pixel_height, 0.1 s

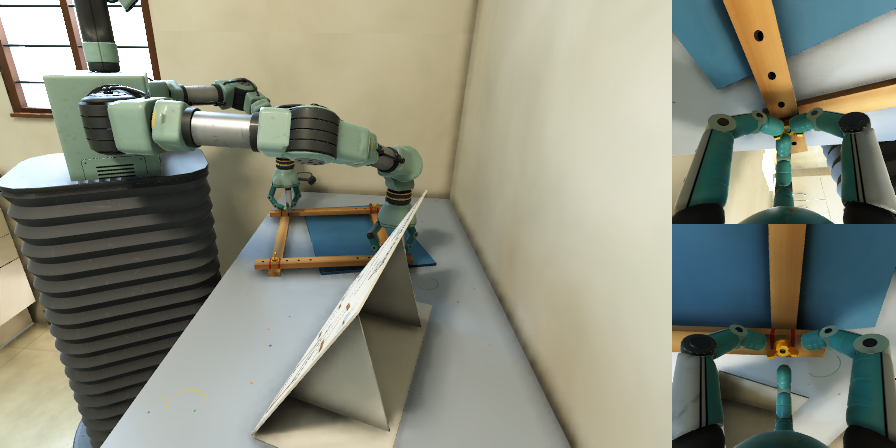R 154 461 842, 0 100 0, 90 0 -43, 42, tips 0 -29 133, 25 14 133, -25 14 132. L -160 471 1172, -2 100 1, 31 1 -95, 10, tips 0 15 131, 8 -5 130, -12 -8 132. Base. Camera 500, 1 41 91, 100 -1 0

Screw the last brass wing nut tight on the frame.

R393255039500489500501t500500500i500500500m500500500 L285209028500500500490t500493496i491496495m511514487 B500500500
